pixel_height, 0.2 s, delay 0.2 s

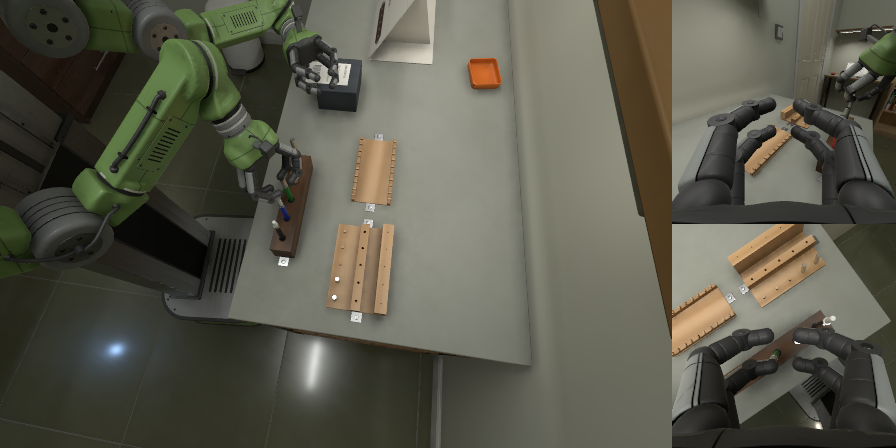R -133 556 299, 37 87 -32, -66 1 -75, 18, tips 18 -17 130, 18 17 130, -18 17 130, -18 -15 128. L -52 527 551, 44 0 -90, -90 0 -44, 18, tips 18 17 147, 18 -17 147, -18 -17 147, -18 17 146. Base. Camera 716, -4 93 37, 100 5 0

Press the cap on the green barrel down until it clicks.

R283190153499500501499t500500500i500500501m500500500r500496505 L323079190500500500499t500500500i500500500m500500500r500500500 B500500500
